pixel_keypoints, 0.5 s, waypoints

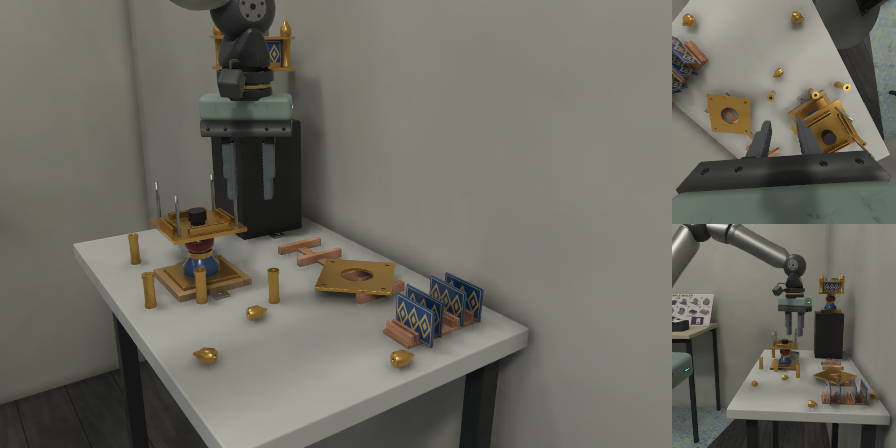R -112 -45 759, -1 94 33, -100 1 -5, 35. Base. Camera 357, 1 -95 -32

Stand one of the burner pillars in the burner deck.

R433407515456536522415543504 B500500500
